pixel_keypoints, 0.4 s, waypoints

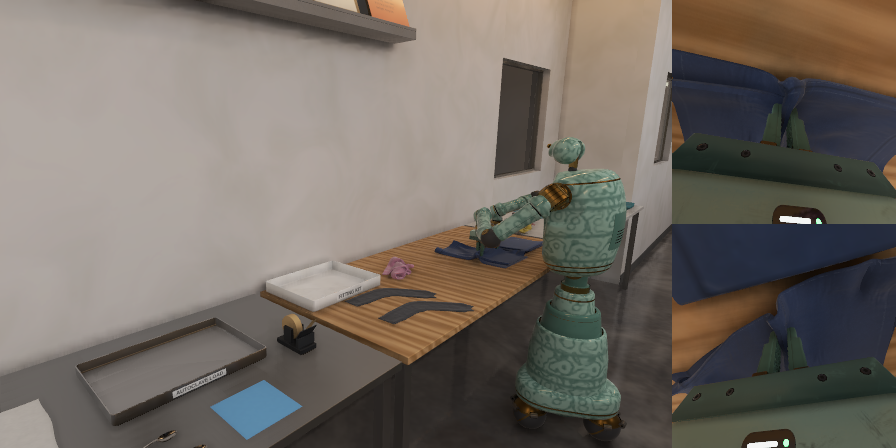R 910 127 2421, 0 97 22, 73 15 -67, 11. L 777 159 2286, 0 97 22, -72 -15 68, 9. Base. Camera 706, -1 -98 -22

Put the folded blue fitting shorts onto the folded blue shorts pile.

R662462483656492487658492492 L646469484639499488641501493 B500500500
